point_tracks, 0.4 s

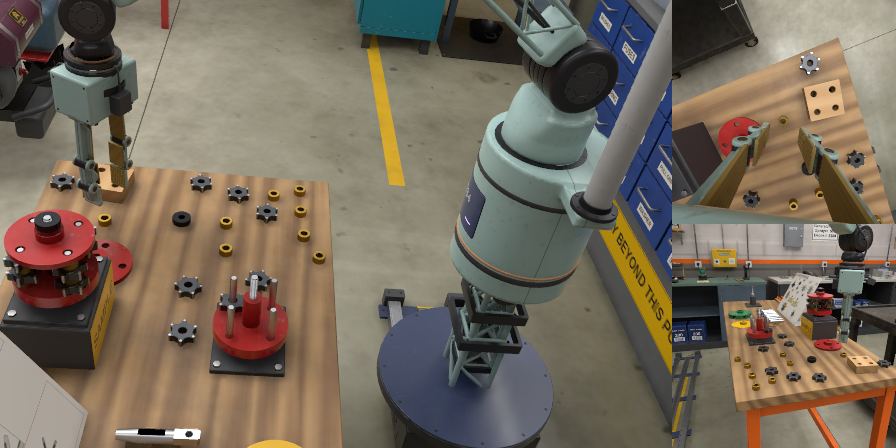R -423 -76 1317, -12 77 62, 45 -52 73, 57. Camera 924, 13 -77 -63
0: (99.5, 126.1, 1.242)
1: (90.7, 192.0, 1.289)
2: (119.4, 172.1, 1.345)

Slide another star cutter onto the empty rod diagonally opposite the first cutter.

0: (68.1, 110.6, 1.298)
1: (59.8, 173.9, 1.345)
2: (88.4, 155.4, 1.402)
